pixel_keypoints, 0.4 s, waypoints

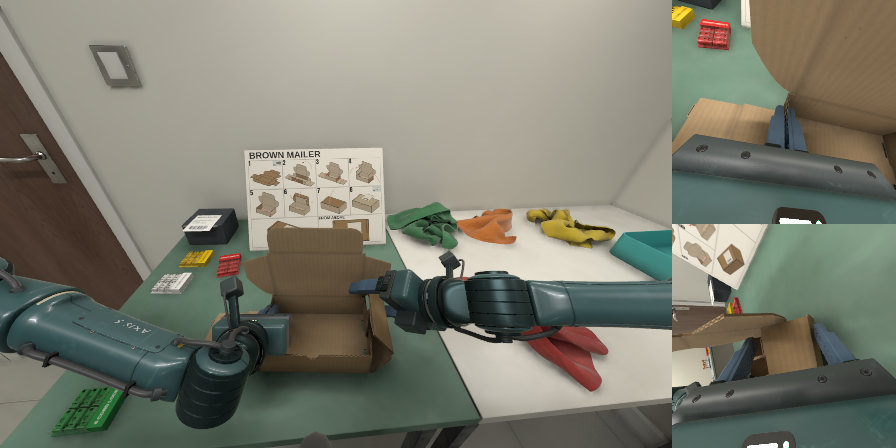R 68 145 427, -60 25 76, 71 61 36, 80. L -130 177 452, 0 2 100, 100 0 0, 2. Base. Camera 428, 0 -85 -52

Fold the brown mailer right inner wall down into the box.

R577609495508592507538624491 L413674516440632512432632511 B500500500
